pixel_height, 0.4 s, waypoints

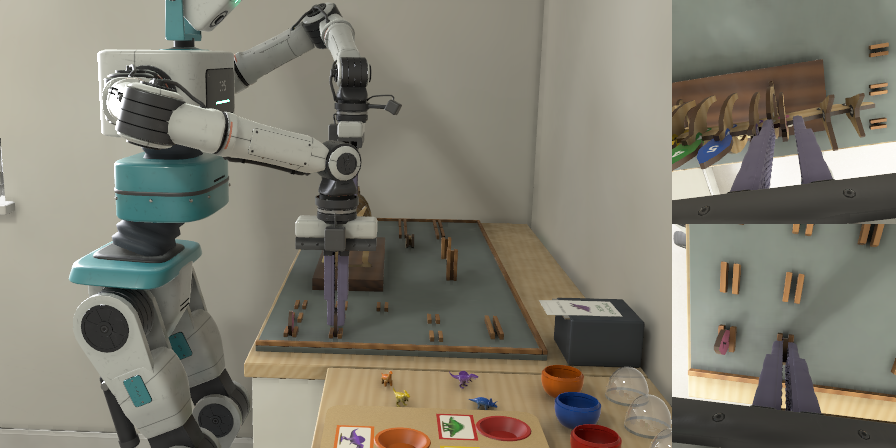R 4 424 1278, 0 100 0, 100 0 -7, 5. L 32 294 1619, 0 100 0, -7 0 -100, 24. Base. Camera 466, 0 20 98, 100 -1 0

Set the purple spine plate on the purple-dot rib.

R338266116500500500495 L355164246500518500500 B500500500
